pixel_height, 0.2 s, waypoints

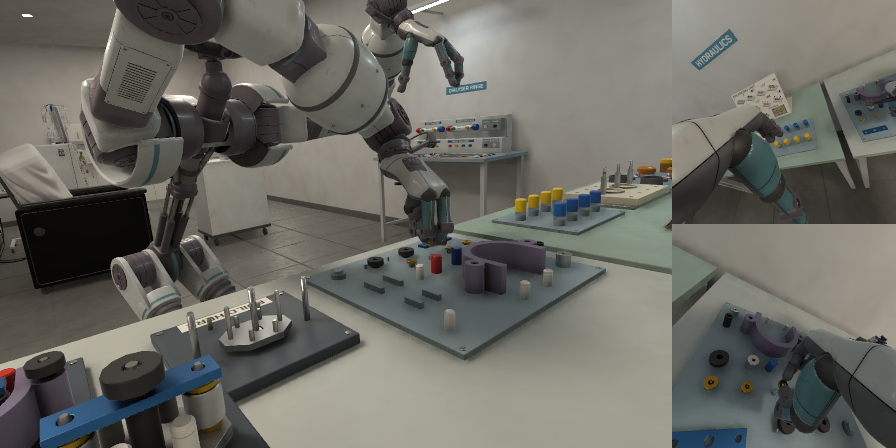R 151 211 689, 2 100 -5, 25 -5 -97, 1, tips 24 42 133, 27 73 136, 9 53 85. L 248 -106 1103, 0 100 0, -83 0 55, 119, tips 22 14 152, 30 -130 154, 6 -130 154. Camera 241, -2 23 97, 100 7 0

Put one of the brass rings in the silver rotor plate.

R414242045500496500499t501506497i501494497m500500497 L426082347
